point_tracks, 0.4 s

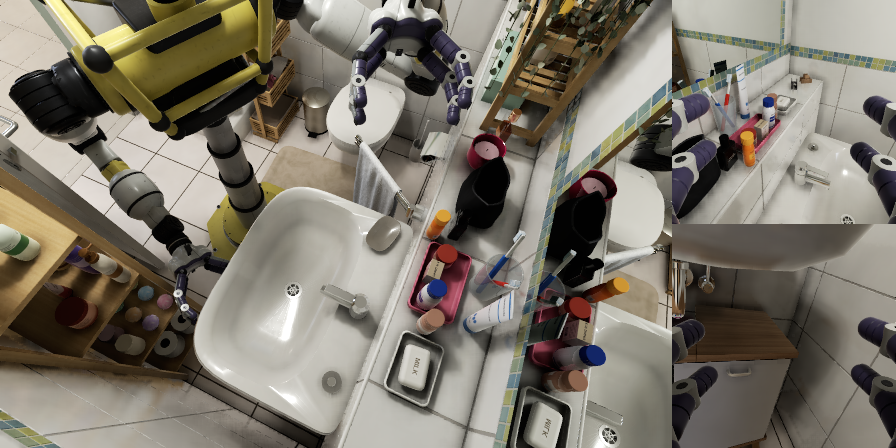R -411 266 1231, 64 73 -26, -72 44 -53, 168, tips 29 -99 235, 29 94 235, -29 94 235, -29 -94 235. L 143 -228 687, 2 97 -25, -100 1 -4, 168, tips 29 99 235, 29 -94 235, -29 -94 235, -29 94 235. Camera 1902, 1 -43 -90
0: (198.3, 273.1, 1.262)
1: (240.1, 285.0, 1.280)
2: (191.3, 315.1, 1.181)
3: (0.029, -0.099, 0.235)
4: (0.029, 0.094, 0.235)
5: (-0.029, 0.094, 0.235)
6: (-0.029, -0.094, 0.235)
10: (404.8, 52.7, 0.717)
11: (360.6, 105.1, 0.683)
12: (456.7, 105.6, 0.691)
13: (0.029, 0.099, 0.235)
14: (0.029, -0.094, 0.235)
15: (-0.029, -0.094, 0.235)
16: (-0.029, 0.094, 0.235)

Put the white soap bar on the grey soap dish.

0: (198.1, 273.2, 1.262)
1: (236.6, 287.1, 1.273)
2: (195.4, 312.7, 1.189)
3: (0.029, -0.085, 0.235)
4: (0.029, 0.076, 0.235)
5: (-0.029, 0.076, 0.235)
6: (-0.029, -0.076, 0.235)
10: (408.9, 80.0, 0.657)
11: (365.4, 142.8, 0.648)
12: (452.8, 144.1, 0.650)
13: (0.029, 0.086, 0.235)
14: (0.029, -0.077, 0.235)
15: (-0.029, -0.077, 0.235)
16: (-0.029, 0.077, 0.235)
